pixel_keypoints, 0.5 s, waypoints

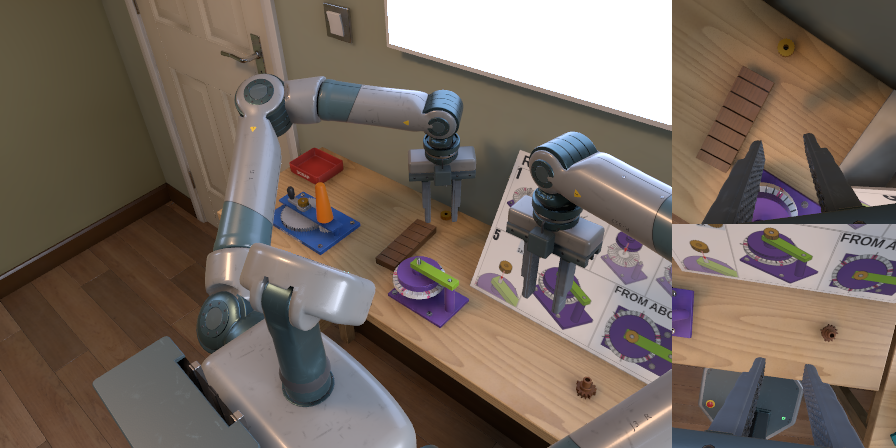R 335 117 976, 11 77 63, 69 39 -60, 42. L 224 -20 1290, 12 70 71, 99 -4 -12, 44. Camera 944, -11 -77 -63

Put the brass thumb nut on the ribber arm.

R713523500688593500722620500 L601410598619473582596459602
